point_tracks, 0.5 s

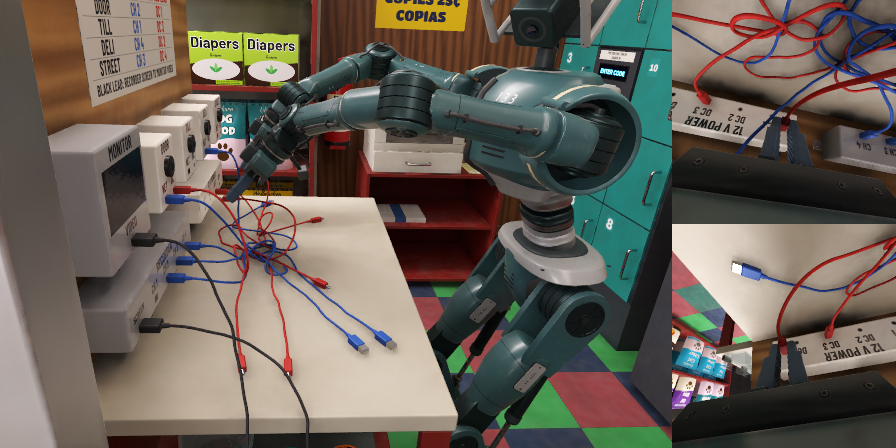R -230 -153 1211, -60 75 28, 6 39 -92, 11. L -220 -63 1012, -69 68 26, 5 40 -92, 11. Base. Camera 456, 4 -92 -38
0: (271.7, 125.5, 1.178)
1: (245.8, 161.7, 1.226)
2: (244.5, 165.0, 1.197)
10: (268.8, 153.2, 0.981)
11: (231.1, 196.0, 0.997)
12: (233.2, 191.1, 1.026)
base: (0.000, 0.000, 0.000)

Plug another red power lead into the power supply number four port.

0: (259.9, 140.3, 1.172)
1: (233.8, 176.5, 1.214)
2: (232.7, 178.9, 1.196)
10: (256.3, 164.5, 1.010)
11: (220.0, 204.9, 1.031)
12: (221.6, 201.6, 1.049)
